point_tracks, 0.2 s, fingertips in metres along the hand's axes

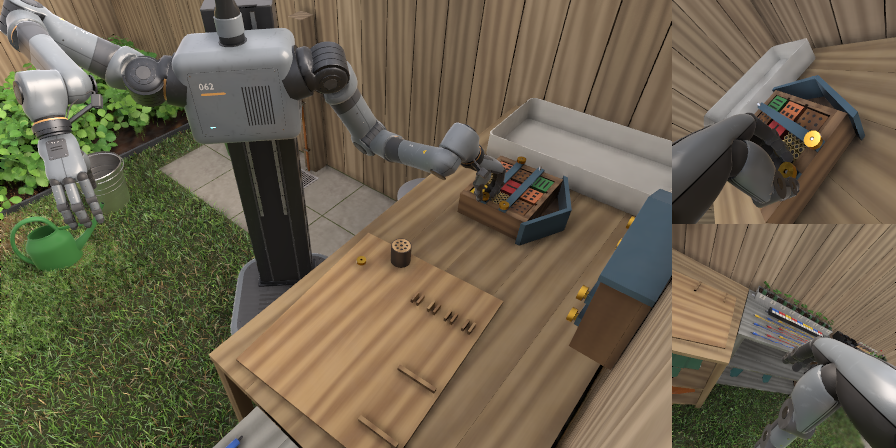R -487 -47 954, 6 73 68, 37 62 -69, 96, tips 17 -13 122, 29 106 123, 6 107 125, -18 107 121. L 405 -82 1294, 5 74 67, -88 36 -33, 20, tips 17 -27 124, 25 -64 125, 6 -63 125, -13 -40 67. Base. Camera 946, -5 -73 -68
0: (64.0, 149.3, 0.873)
1: (90.4, 183.2, 0.995)
2: (91.2, 217.3, 0.914)
3 thumb: (0.017, -0.013, 0.122)
4 index: (0.029, 0.106, 0.123)
5 middle: (0.006, 0.107, 0.125)
6 ring: (-0.018, 0.107, 0.121)
10: (492.5, 155.7, 1.213)
11: (479.1, 195.2, 1.287)
12: (490.5, 190.3, 1.300)
13 thumb: (0.017, -0.027, 0.124)
14 index: (0.025, -0.064, 0.125)
15 middle: (0.006, -0.063, 0.125)
16 ring: (-0.013, -0.040, 0.067)
base: (0.000, 0.000, 0.000)

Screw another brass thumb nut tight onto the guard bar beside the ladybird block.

0: (64.0, 149.2, 0.873)
1: (90.4, 183.1, 0.995)
2: (91.1, 217.2, 0.914)
10: (492.2, 156.1, 1.213)
11: (480.7, 194.0, 1.292)
12: (488.2, 192.1, 1.296)
13 thumb: (0.018, -0.043, 0.120)
14 index: (0.025, -0.058, 0.123)
15 middle: (0.006, -0.057, 0.122)
16 ring: (-0.013, -0.040, 0.065)
